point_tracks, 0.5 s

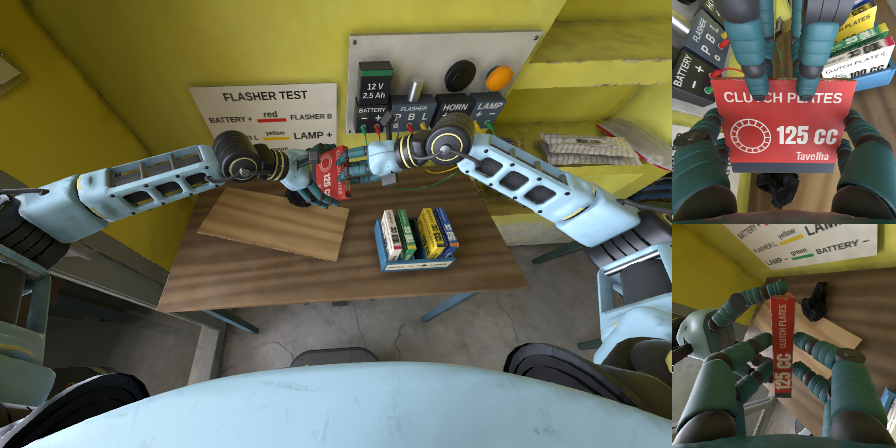R 25 -121 516, -74 8 67, 67 0 74, 19, tips 18 -18 130, 19 17 130, -19 16 130, -19 -19 131. L -19 -115 548, 68 0 73, 6 100 -6, 112, tips 19 67 130, 19 -69 129, -19 -69 129, -19 67 130. Base. Head -4 56. Camera 618, 0 -55 -83
0: (393.5, 155.6, 0.436)
1: (340.5, 169.0, 0.502)
2: (351.2, 171.9, 0.531)
3: (0.018, -0.018, 0.130)
4: (0.019, 0.017, 0.130)
5: (-0.019, 0.016, 0.130)
6: (-0.019, -0.019, 0.131)
10: (285.8, 166.9, 0.461)
11: (328.6, 202.7, 0.545)
12: (325.7, 149.7, 0.552)
13: (0.019, 0.067, 0.130)
14: (0.019, -0.069, 0.129)
15: (-0.019, -0.069, 0.129)
16: (-0.019, 0.067, 0.130)
base: (0.000, 0.000, 0.000)
head: (-0.062, 0.982)

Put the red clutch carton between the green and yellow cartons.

0: (393.8, 155.6, 0.436)
1: (343.4, 169.7, 0.509)
2: (348.9, 171.2, 0.524)
3: (0.018, 0.007, 0.117)
4: (0.019, -0.021, 0.107)
5: (-0.019, -0.020, 0.107)
6: (-0.019, 0.021, 0.106)
10: (285.5, 166.8, 0.460)
11: (328.5, 202.6, 0.544)
12: (325.6, 149.5, 0.551)
13: (0.019, 0.069, 0.130)
14: (0.019, -0.071, 0.128)
15: (-0.019, -0.071, 0.128)
16: (-0.019, 0.070, 0.130)
head: (-0.061, 0.980)
